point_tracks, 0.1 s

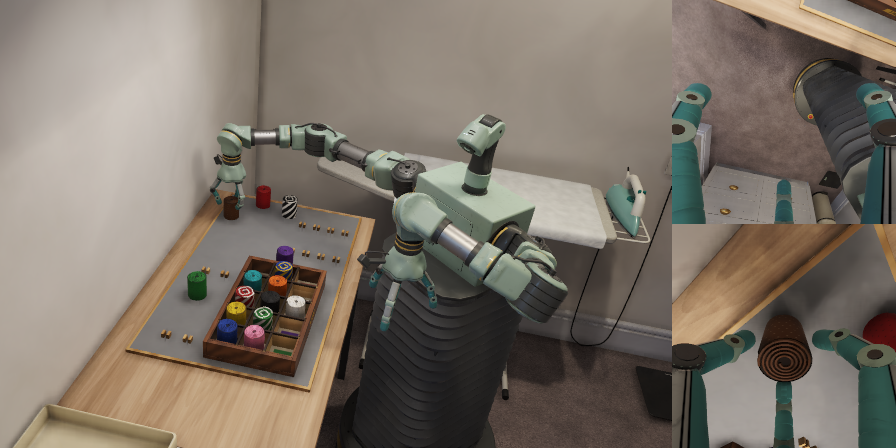R -357 -80 2152, -10 83 54, 98 -2 21, 63, tips 0 -40 146, 34 20 147, -34 19 146. L 135 175 1393, -10 84 54, -59 -48 64, 142, tips 0 82 147, 71 -41 147, -71 -41 147. Base. Camera 2014, 10 -83 -54
0: (230.6, 168.6, 2.086)
1: (218.1, 199.7, 2.143)
2: (242.6, 199.3, 2.160)
3: (0.000, -0.040, 0.146)
4: (0.034, 0.020, 0.147)
5: (-0.034, 0.019, 0.146)
10: (404.7, 258.2, 1.328)
11: (373.0, 282.0, 1.445)
12: (421.1, 323.4, 1.341)
13: (0.000, 0.082, 0.147)
14: (0.071, -0.041, 0.147)
15: (-0.071, -0.041, 0.147)
base: (0.000, 0.000, 0.000)

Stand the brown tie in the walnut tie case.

0: (230.7, 169.3, 2.088)
1: (218.2, 200.4, 2.145)
2: (242.6, 200.0, 2.162)
3: (0.000, -0.039, 0.146)
5: (-0.034, 0.020, 0.146)
10: (404.9, 258.2, 1.328)
11: (373.1, 282.0, 1.445)
12: (421.3, 323.4, 1.341)
